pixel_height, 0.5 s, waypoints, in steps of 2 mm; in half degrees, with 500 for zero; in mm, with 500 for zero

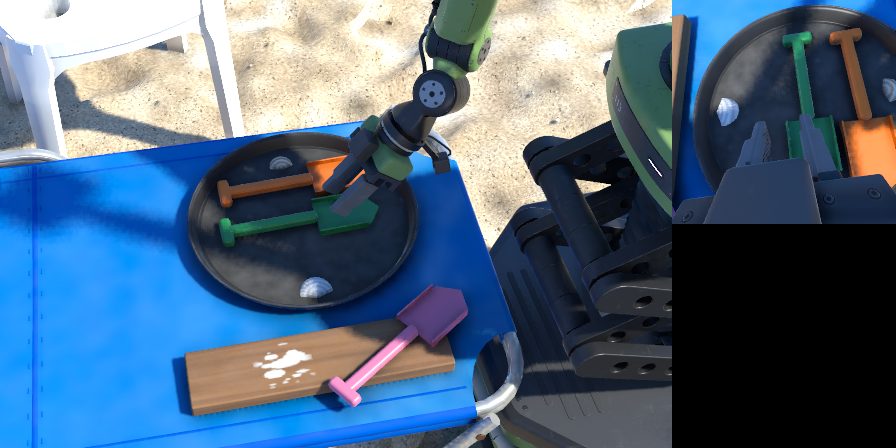R 1 1162 1037, -63 75 -18, -27 0 96, 34. Camera 1544, 0 76 65, 100 0 0

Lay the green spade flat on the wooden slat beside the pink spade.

R329182190501505501500
